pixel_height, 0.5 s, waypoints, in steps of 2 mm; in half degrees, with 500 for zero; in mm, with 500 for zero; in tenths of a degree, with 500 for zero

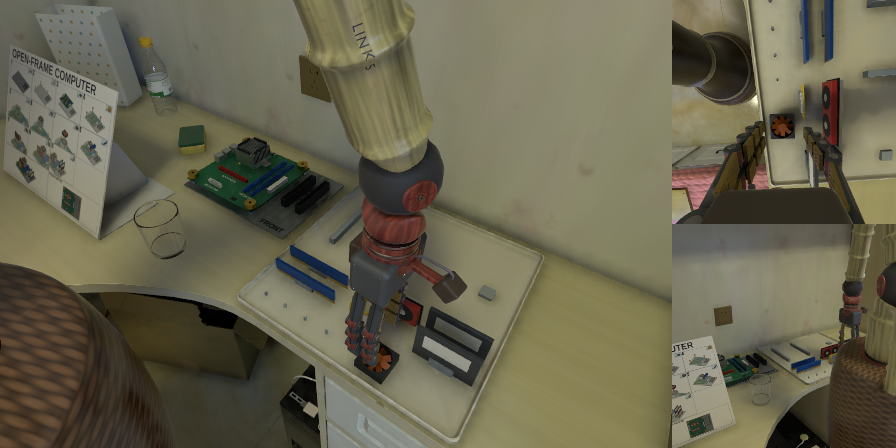R 58 513 328, -1 100 0, 62 0 79, 62. Base. Camera 1379, 0 68 73, 100 0 0

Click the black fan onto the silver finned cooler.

R379344418499500499500 B500500500
